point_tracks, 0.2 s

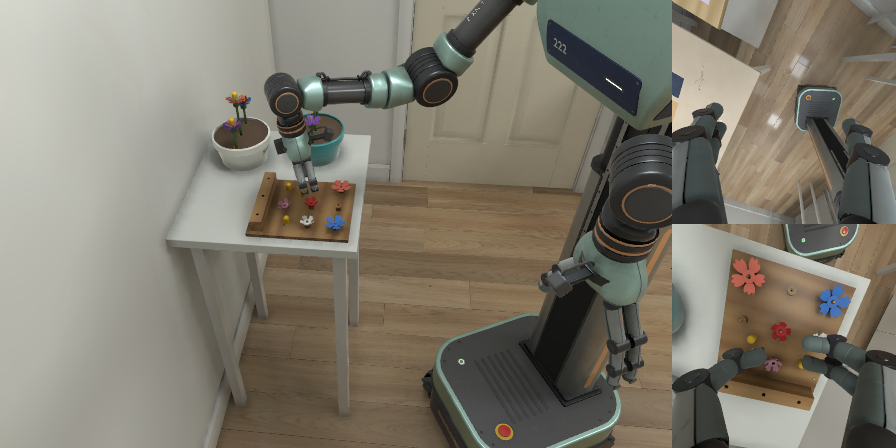R -65 -94 1311, 17 70 69, 21 66 -72, 34, tips 0 -26 130, 12 25 131, -12 25 130. L 308 127 715, 3 72 69, -34 -65 68, 126, tips 0 75 145, 12 -74 147, -12 -74 147. Base. Camera 931, -2 -72 -69
0: (294.9, 139.7, 1.228)
1: (304.5, 174.8, 1.331)
2: (308.6, 189.1, 1.292)
3: (0.000, -0.026, 0.130)
4: (0.012, 0.025, 0.131)
5: (-0.012, 0.025, 0.130)
10: (611.2, 260.3, 0.632)
11: (546.6, 283.1, 0.765)
12: (621.5, 373.3, 0.665)
13: (0.000, 0.075, 0.145)
14: (0.012, -0.074, 0.147)
15: (-0.012, -0.074, 0.147)
base: (0.000, 0.000, 0.000)

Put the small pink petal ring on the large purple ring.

0: (294.9, 142.7, 1.233)
1: (303.7, 177.9, 1.335)
2: (309.6, 191.5, 1.296)
5: (-0.012, 0.025, 0.131)
10: (611.4, 260.0, 0.632)
11: (546.8, 283.0, 0.765)
12: (621.6, 373.1, 0.665)
